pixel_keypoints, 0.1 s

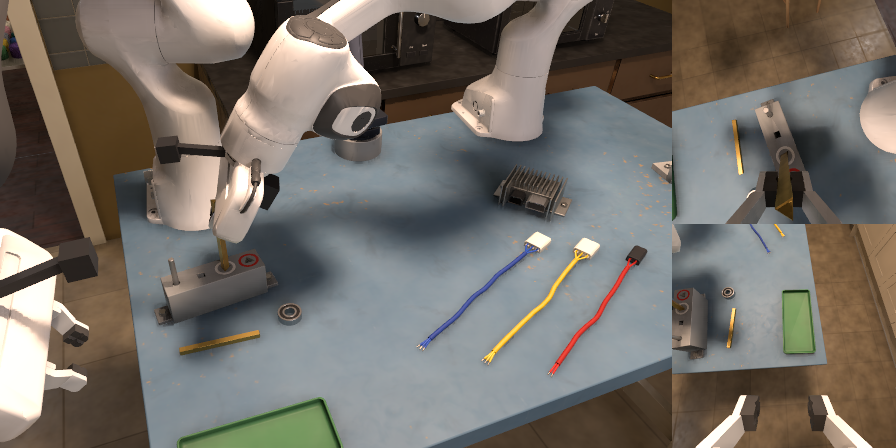R -247 122 531, 58 52 63, 30 58 -76, 40. L -160 -13 765, -50 72 49, -11 -61 79, 10. Camera 609, 0 -79 -61

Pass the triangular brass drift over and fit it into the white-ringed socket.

R124609500 L421395512384490506383503516
